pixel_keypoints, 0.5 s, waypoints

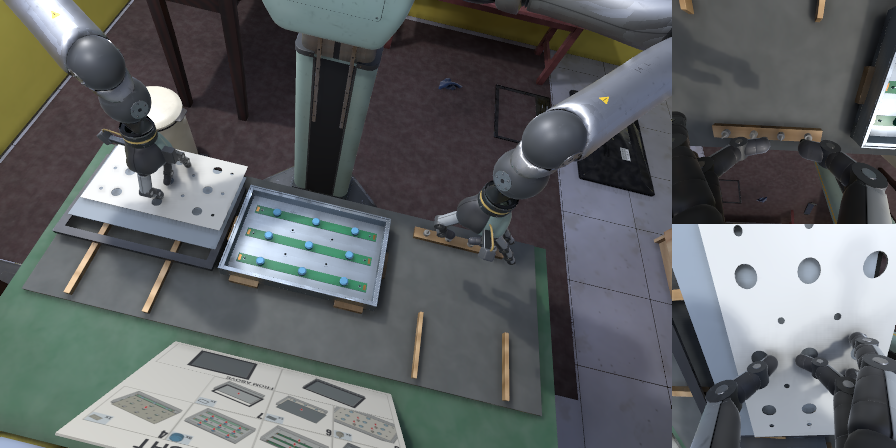R -380 -81 820, -13 54 83, 20 -81 56, 19, tips 0 -16 145, 23 79 145, 0 21 146, -23 80 144. L 254 32 770, -10 46 88, -97 -25 2, 28, tips 0 24 129, 23 -102 129, 0 -22 131, -23 -101 131. Base. Camera 1608, 11 -47 -88

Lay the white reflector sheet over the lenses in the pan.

R333368439345438451350425442t500522489i500498501m500469486r500498501 L649478500610517500636526500t500500500i500500500m500500500r500498498 B500500500
